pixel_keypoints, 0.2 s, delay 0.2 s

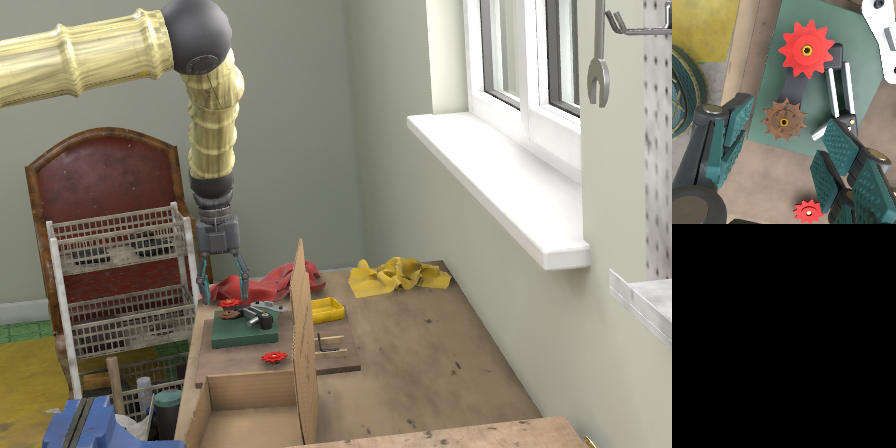R -218 132 2001, 9 96 25, 99 -11 5, 62. Base. Camera 720, -9 -96 -25

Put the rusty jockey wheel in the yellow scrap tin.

R384534504370625504412618504 B500500500
